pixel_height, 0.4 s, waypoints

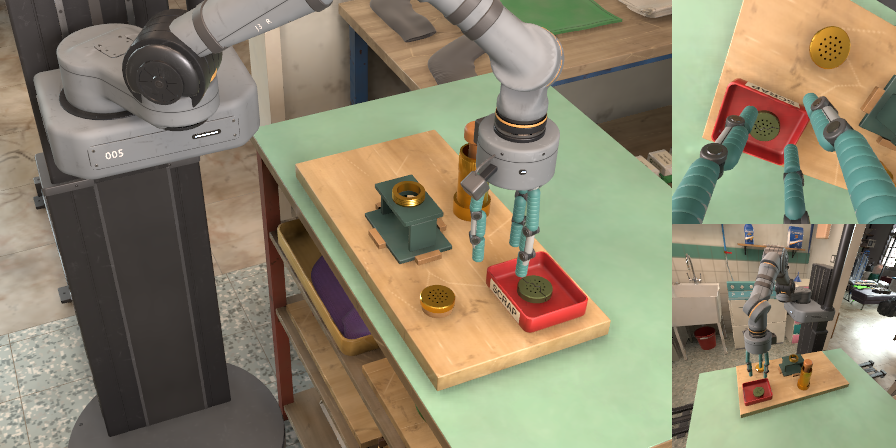R 214 841 1001, 0 100 0, -100 0 1, 57. Base. Camera 962, -1 62 79, 100 2 0

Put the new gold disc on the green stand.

R441259121500500501500 B500500500
